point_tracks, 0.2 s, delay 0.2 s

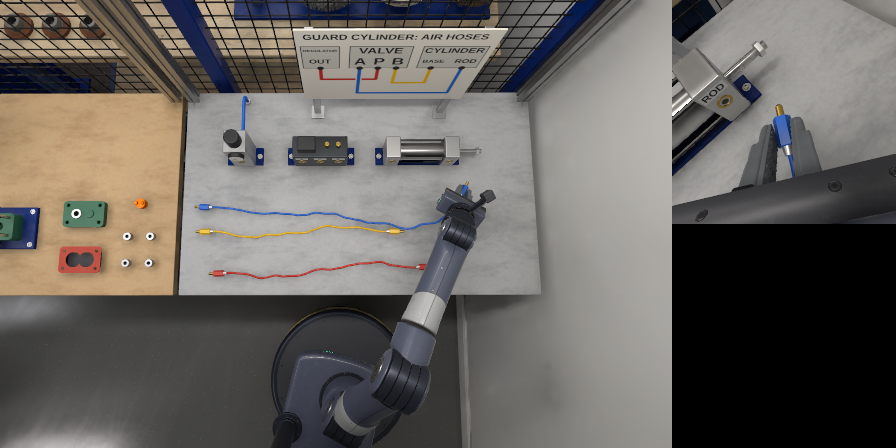R 342 -86 1062, 32 -50 80, 88 48 -5, 16. Base. Camera 1125, 0 -13 -99
0: (459.1, 212.4, 0.965)
1: (456.4, 187.7, 1.063)
2: (468.4, 194.1, 1.061)
base: (0.000, 0.000, 0.000)

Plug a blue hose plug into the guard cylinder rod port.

0: (456.4, 211.4, 0.976)
1: (447.7, 186.3, 1.073)
2: (455.0, 187.8, 1.073)
